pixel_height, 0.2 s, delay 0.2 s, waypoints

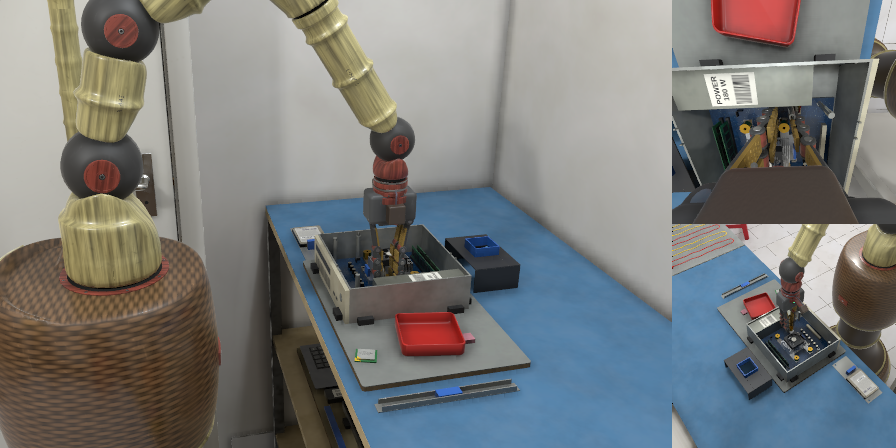R 104 626 1236, 0 100 0, -97 0 -25, 19. Camera 686, 0 39 92, 100 -1 0

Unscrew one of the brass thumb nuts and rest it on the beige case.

R380271059499500500500
